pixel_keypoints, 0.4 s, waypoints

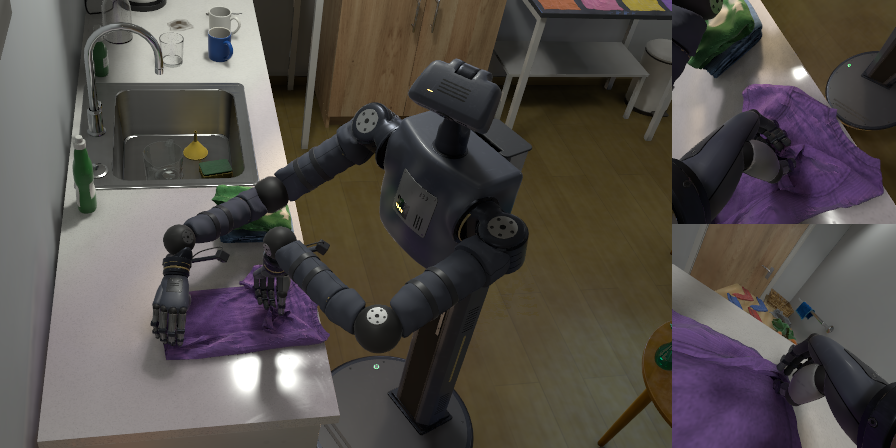R -354 254 1770, -8 96 28, 8 29 -95, 14, tips 15 33 124, 21 62 125, 4 62 125, -12 62 121, -28 63 109. L -134 196 1866, 1 95 30, 28 29 -92, 19, tips 15 -30 125, 21 -64 125, 4 -64 125, -13 -64 122, -27 -65 110. Base. Camera 1434, 11 -74 -66

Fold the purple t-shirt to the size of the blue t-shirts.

R344592498345653509342671500t500490500i500508500m500507500r500508500l500509500 L442550499445625502440610507t500506500i500493500m500494500r500493500l500492500 B500500500
